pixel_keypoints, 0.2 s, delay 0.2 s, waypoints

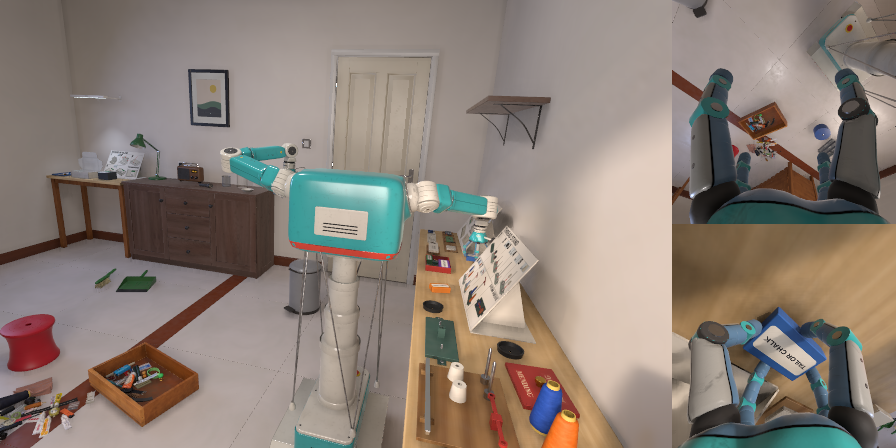R 702 159 1788, -5 97 25, -94 -13 31, 74, tips 0 -39 121, 33 0 124, 0 48 124, -33 0 124. L -237 -152 1786, -5 97 25, 97 11 -22, 126, tips 0 73 123, 73 0 123, 0 -73 123, -73 0 123. Base. Camera 1373, 5 -97 -25

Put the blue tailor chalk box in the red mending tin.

R641507497647543498630540495t500507501i497500499m500481498r504500499 L453418500 B500500500
